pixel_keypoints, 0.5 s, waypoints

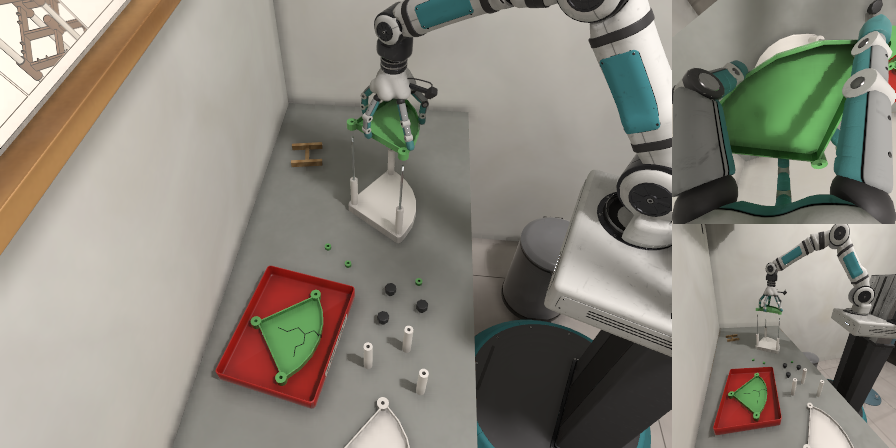R 136 -253 1230, 5 64 77, -100 4 3, 129, tips 0 -74 147, 105 -35 136, 42 58 147, -43 59 147, -105 -34 136. Base. Camera 1110, -5 -64 -77

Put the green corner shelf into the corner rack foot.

R556298517580357516527360516t500532498i495502504m481476498r518472498l505502505 B500500500
